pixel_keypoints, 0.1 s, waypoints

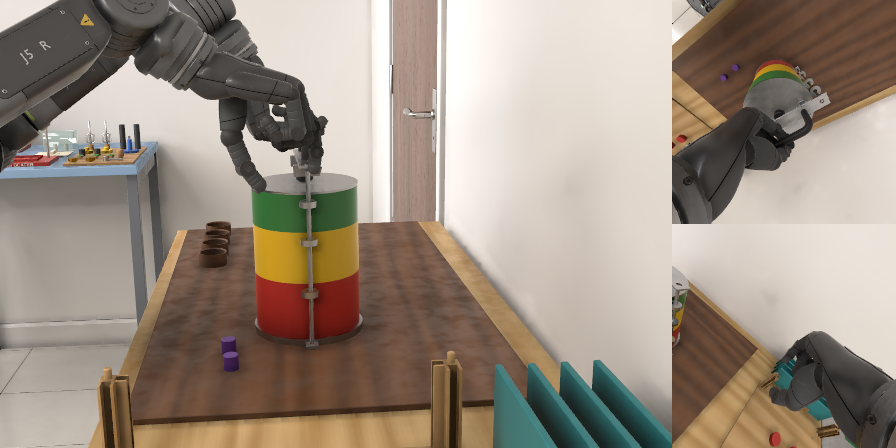R -52 -54 881, 27 92 29, 93 -33 19, 28, tips 15 17 124, 15 77 126, 7 44 74, -10 40 66, -22 39 59. L -26 -137 1200, 93 23 27, 27 -95 -12, 0, tips 16 -48 122, 23 -53 126, 5 -39 121, -10 -43 55, -22 -42 51. Base. Camera 456, -2 -97 -24

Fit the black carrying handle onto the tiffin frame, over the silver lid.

R414248500425431499473407500t500501500m500500499r500500500l500500500 L398318500482344500479364500t502492497i497513495m500500500r501501501l501500500 B500500500
